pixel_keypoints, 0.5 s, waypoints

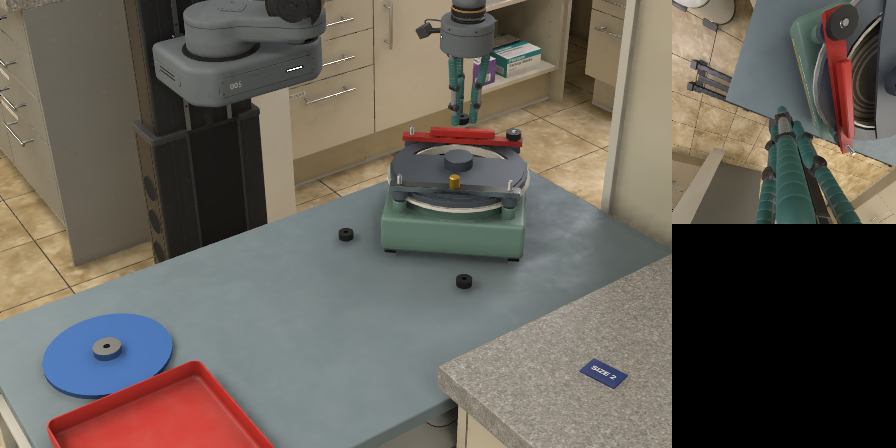R 248 -214 1959, 2 85 53, 23 51 -83, 26. Base. Camera 993, -3 -85 -53

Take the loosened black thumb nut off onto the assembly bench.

R634313531637389526624400534 B500499500
